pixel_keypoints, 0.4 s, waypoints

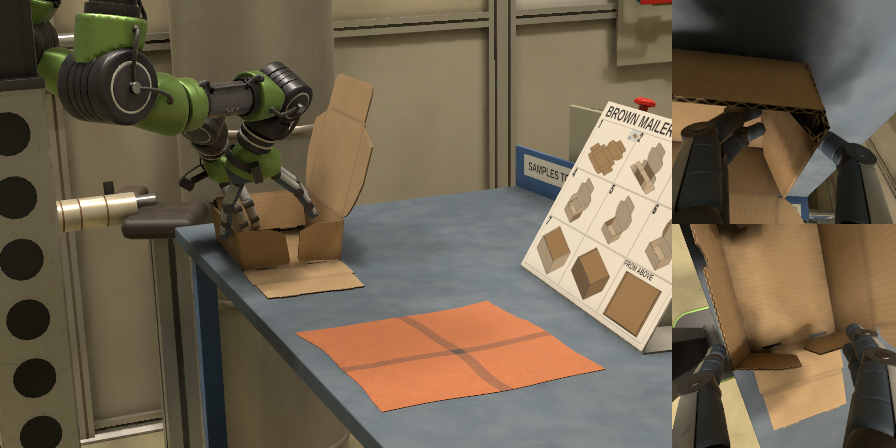R -114 -9 1874, 17 80 58, 96 -27 8, 126, tips 0 -75 146, 12 74 146, -12 74 147. L -169 -7 2091, 37 87 32, -29 -22 93, 36, tips 0 24 144, 12 -32 146, -12 -27 146. Base. Camera 536, -4 -97 -25

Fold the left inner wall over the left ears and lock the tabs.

R418409502393514502473481502t500503500i500497500m500497500 L384410501407491497411499504t500495498i500505500m500505500 B500500500
